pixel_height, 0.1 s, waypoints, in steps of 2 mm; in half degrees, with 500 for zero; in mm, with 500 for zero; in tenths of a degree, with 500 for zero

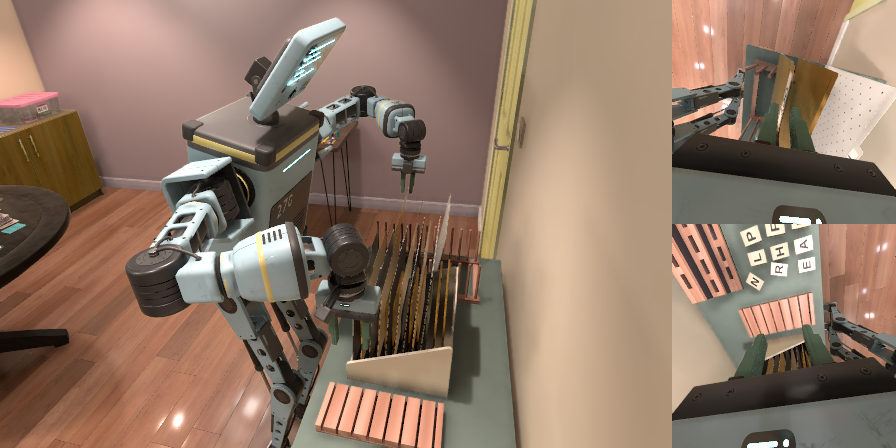R -2 611 622, 1 100 1, -96 1 27, 50. L 215 654 1378, -4 100 2, 96 5 -27, 17. Base. Camera 1686, -2 49 87, 100 5 0

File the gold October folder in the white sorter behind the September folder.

R350338538500500501500 L405194505501500502500 B500499500
